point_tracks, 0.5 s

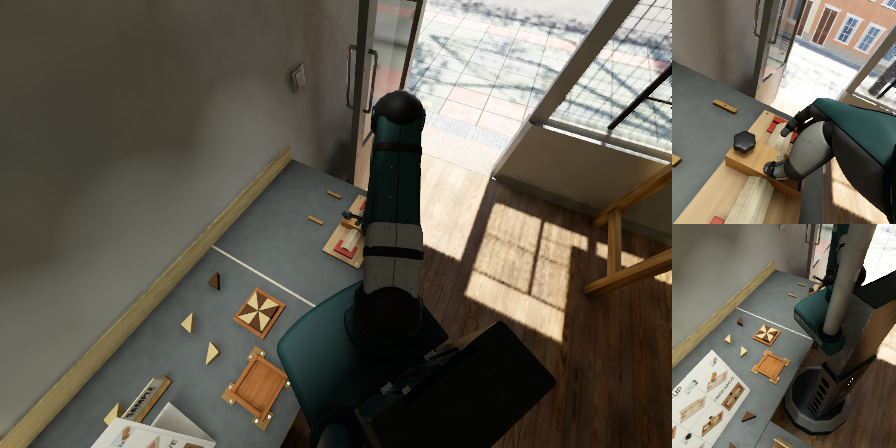R 97 -29 1028, -30 30 91, 51 -75 42, 31, tips 14 15 124, 16 78 125, 6 44 72. Base. Head -31 58. Camera 958, 0 -54 -84
0: (373.6, 204.3, 0.920)
1: (356.9, 220.4, 1.018)
2: (363.2, 210.6, 1.039)
3: (0.014, 0.015, 0.124)
4: (0.016, 0.078, 0.125)
5: (0.006, 0.044, 0.072)
base: (0.000, 0.000, 0.000)
head: (-0.543, 1.006)

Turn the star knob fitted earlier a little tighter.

0: (351.5, 192.6, 0.954)
1: (347.0, 216.7, 1.042)
2: (347.6, 206.5, 1.068)
3: (0.015, 0.016, 0.124)
4: (0.015, 0.077, 0.126)
5: (0.006, 0.044, 0.074)
